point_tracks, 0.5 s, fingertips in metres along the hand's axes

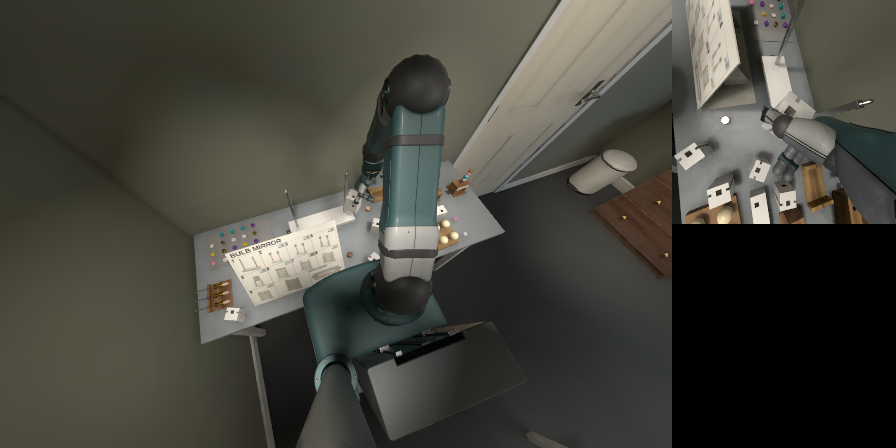R 142 -96 903, 50 67 55, -66 -11 74, 0, tips 82 72 80, 20 38 113, 5 40 110. Base. Head -18 62. Camera 1028, 0 -47 -88
0: (357.1, 175.6, 0.838)
1: (372.3, 199.2, 0.896)
2: (368.4, 199.0, 0.911)
3 thumb: (0.082, 0.072, 0.080)
4 index: (0.020, 0.038, 0.113)
5 middle: (0.005, 0.040, 0.110)
base: (0.000, 0.000, 0.000)
head: (-0.312, 1.082)

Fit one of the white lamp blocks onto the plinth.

0: (362.7, 168.8, 0.811)
1: (373.0, 198.2, 0.859)
2: (369.9, 197.1, 0.876)
3 thumb: (0.064, 0.083, 0.080)
4 index: (0.020, 0.036, 0.112)
